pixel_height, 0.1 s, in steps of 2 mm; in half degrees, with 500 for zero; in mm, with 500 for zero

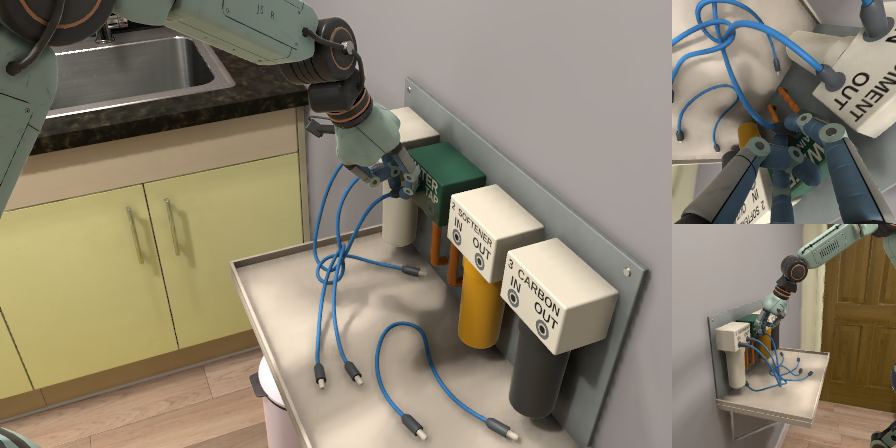R 79 509 811, 43 88 19, 80 -47 37, 21, tips 0 28 101, 13 2 146, -13 3 147. Camera 1564, -1 58 82, 100 2 0

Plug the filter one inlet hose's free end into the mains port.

R397186527500500500508t500500499i506504500m494504500
